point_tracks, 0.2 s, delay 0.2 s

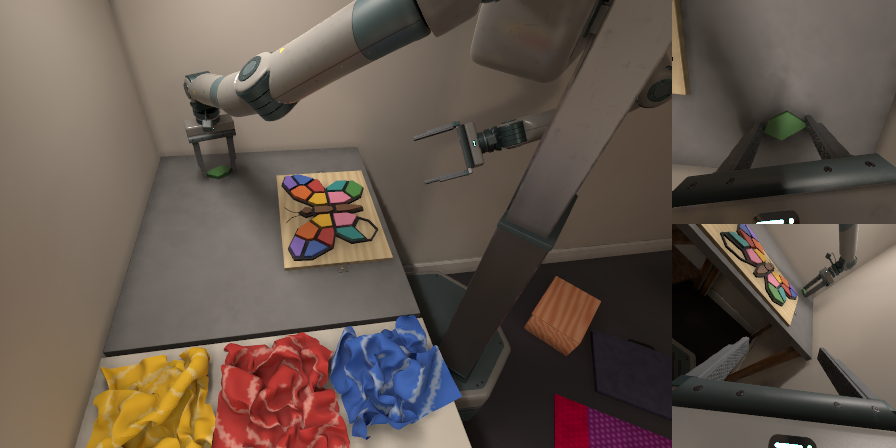R 268 -199 1141, -93 24 27, -23 -97 5, 128. L -359 -167 1134, -4 72 69, -91 26 -32, 78. Base. Camera 691, 5 -72 -69
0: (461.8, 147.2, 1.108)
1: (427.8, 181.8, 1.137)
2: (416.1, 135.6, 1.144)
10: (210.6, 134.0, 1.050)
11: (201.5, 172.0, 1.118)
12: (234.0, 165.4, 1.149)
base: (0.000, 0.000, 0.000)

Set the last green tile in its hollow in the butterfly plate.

0: (461.8, 147.3, 1.108)
1: (427.8, 181.8, 1.137)
2: (416.1, 135.6, 1.144)
10: (218.8, 124.4, 1.010)
11: (210.4, 165.1, 1.075)
12: (240.5, 157.2, 1.111)
